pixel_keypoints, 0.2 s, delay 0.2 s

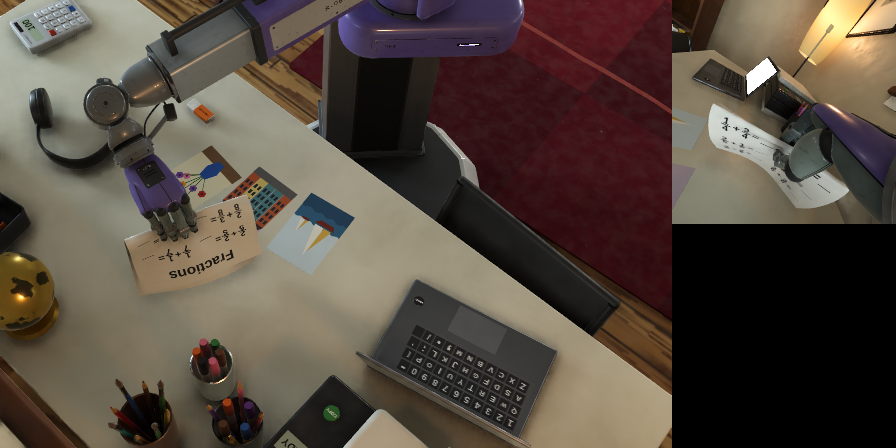R -244 5 1290, 22 70 68, 53 50 -69, 0, tips 16 40 120, 22 53 121, 4 54 122, -12 49 120, -27 51 106. Camera 1264, 3 -51 -86

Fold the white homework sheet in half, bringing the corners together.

R320440508353522496356528494t501508497i499493497m500499499r500500500l500500500
